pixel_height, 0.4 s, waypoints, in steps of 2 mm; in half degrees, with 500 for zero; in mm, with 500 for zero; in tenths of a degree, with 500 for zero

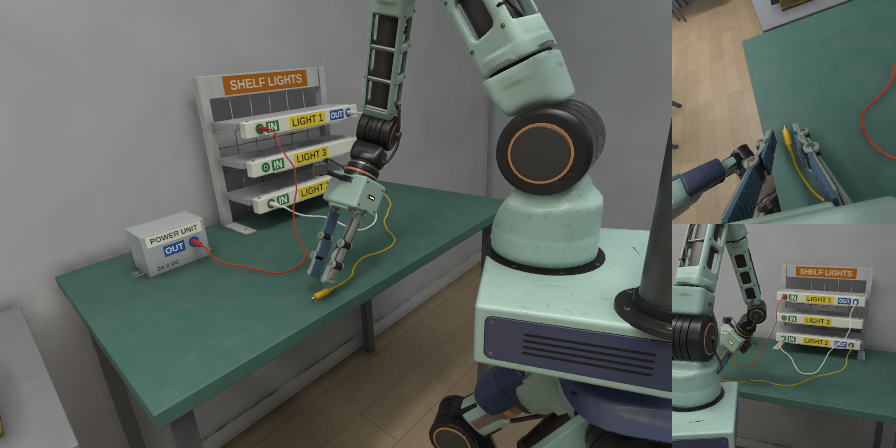R -54 336 679, -45 82 -35, -63 0 78, 30. Base. Camera 1193, -3 34 94, 100 9 0

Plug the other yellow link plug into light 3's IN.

R325284411500499500492
